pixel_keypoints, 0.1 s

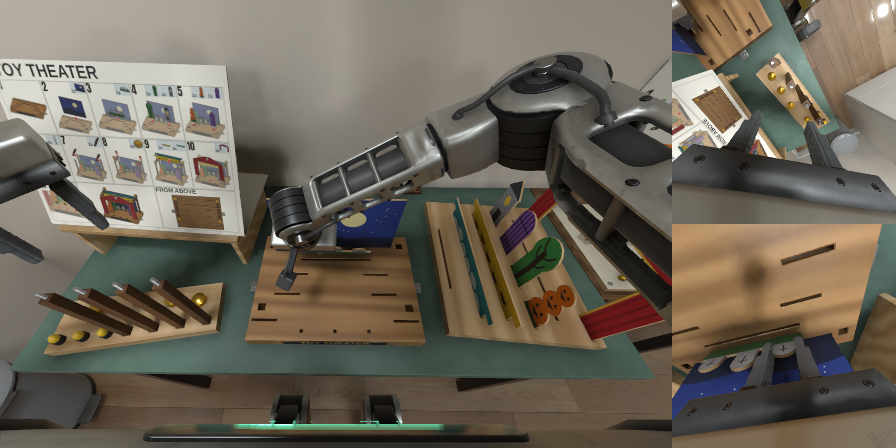R -54 54 538, 2 32 95, -100 -3 3, 29. L -330 13 301, 0 62 79, -71 56 -44, 60. Base. Head 0 52. Camera 531, 0 -62 -79

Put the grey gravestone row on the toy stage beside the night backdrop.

R469510510481534508471534507 L123390505190544503267488503 B500500500 E500500
